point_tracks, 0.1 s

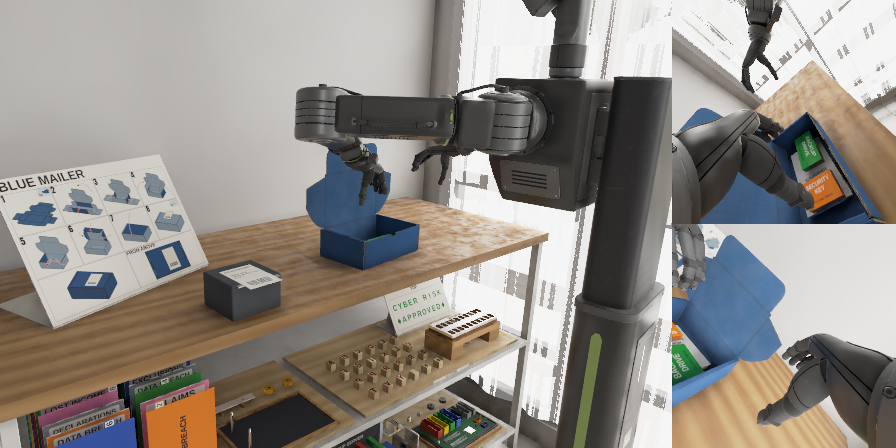R 262 -141 1580, -36 86 38, -83 -48 30, 72, tips 12 -3 105, 18 82 105, 3 81 105, -11 82 102, -23 82 89. L 92 -70 1395, 3 92 39, -61 33 -72, 81, tips 13 9 103, 17 -89 104, 4 -89 106, -10 -89 103, -23 -86 87. Base. Camera 487, 2 -96 -27
0: (444.9, 135.1, 1.535)
1: (441.1, 180.9, 1.566)
2: (412.8, 166.4, 1.594)
3: (0.012, -0.003, 0.105)
4: (0.018, 0.082, 0.105)
5: (0.003, 0.081, 0.105)
6: (-0.011, 0.082, 0.102)
7: (-0.023, 0.082, 0.089)
10: (371.3, 148.8, 1.349)
11: (360.2, 201.1, 1.359)
12: (382.5, 189.5, 1.432)
13: (0.013, 0.009, 0.103)
14: (0.017, -0.089, 0.104)
15: (0.004, -0.089, 0.106)
16: (-0.010, -0.089, 0.103)
17: (-0.023, -0.086, 0.087)
base: (0.000, 0.000, 0.000)

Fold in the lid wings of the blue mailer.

0: (440.1, 114.6, 1.525)
1: (433.6, 161.1, 1.555)
2: (404.1, 145.1, 1.566)
3: (0.012, -0.004, 0.105)
4: (0.018, 0.084, 0.105)
5: (0.003, 0.084, 0.105)
6: (-0.011, 0.083, 0.102)
7: (-0.023, 0.084, 0.088)
10: (371.7, 130.6, 1.298)
11: (365.8, 185.6, 1.323)
12: (384.0, 167.9, 1.395)
13: (0.013, 0.010, 0.104)
14: (0.017, -0.088, 0.104)
15: (0.004, -0.088, 0.105)
17: (-0.023, -0.087, 0.086)
